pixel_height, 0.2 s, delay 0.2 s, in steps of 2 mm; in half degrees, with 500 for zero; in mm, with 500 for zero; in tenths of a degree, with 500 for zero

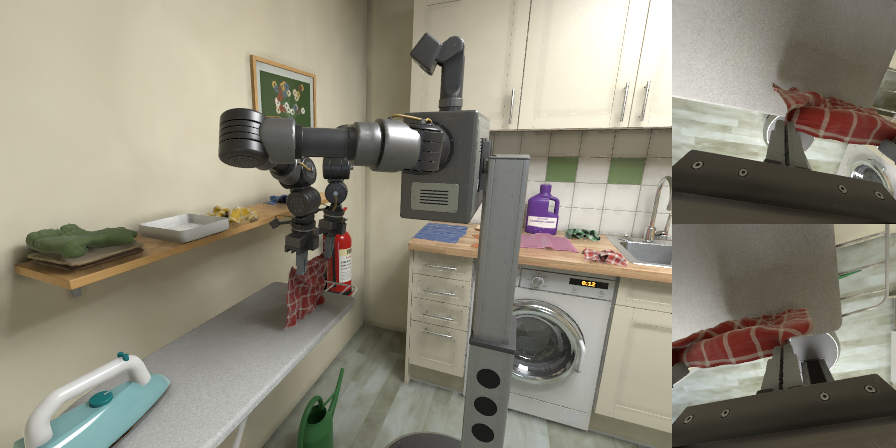R -29 366 1121, -14 99 -2, 43 8 90, 2. L -103 366 972, -8 99 12, 45 -7 89, 2. Base. Camera 1451, 0 23 97, 100 1 0

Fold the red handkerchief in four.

R324259530501500501498 L297277530500500501498 B500500500
